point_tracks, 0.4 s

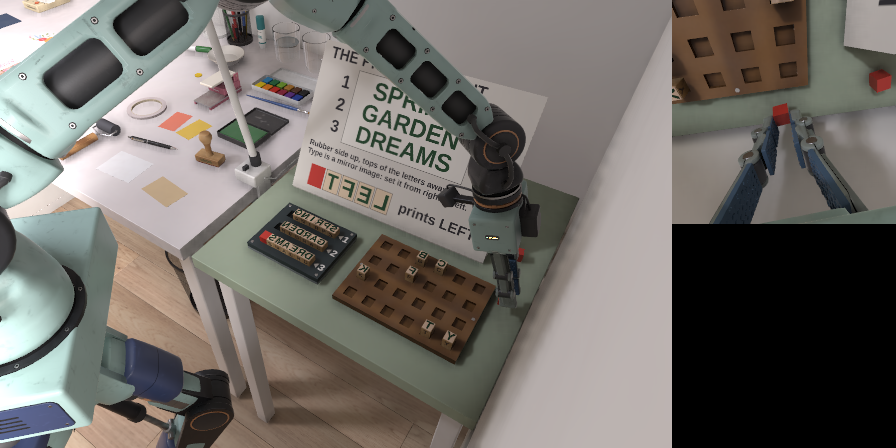R 275 105 761, 29 77 57, 44 -64 63, 17. Base. Camera 673, -1 -70 -71
0: (501.1, 231.7, 0.692)
1: (505.8, 297.6, 0.749)
2: (510.6, 280.6, 0.773)
base: (0.000, 0.000, 0.000)

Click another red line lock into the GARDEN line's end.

0: (474.9, 216.4, 0.677)
1: (485.6, 275.7, 0.747)
2: (484.4, 265.8, 0.761)
